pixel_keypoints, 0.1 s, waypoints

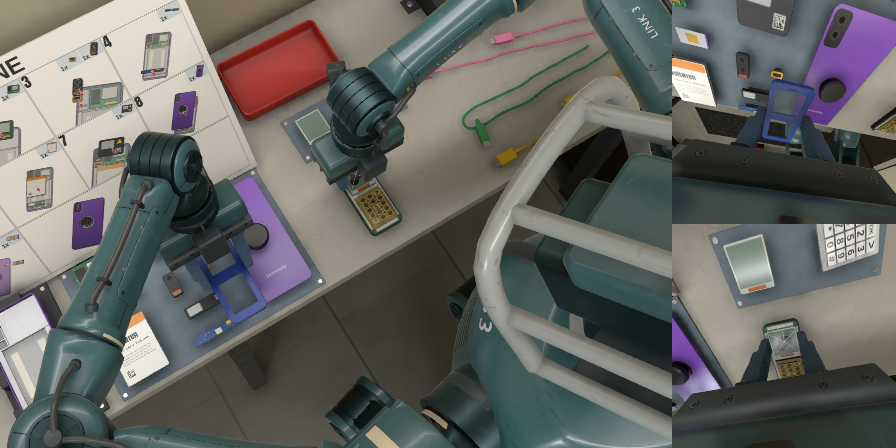R 27 -71 1121, 0 32 95, 85 -49 17, 37. L -140 56 1028, 19 58 79, 85 -50 16, 49. Base. Camera 1059, 0 -33 -94

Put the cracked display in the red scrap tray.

R522361490503431492534405491 L357480500409547499367583501 B500500500
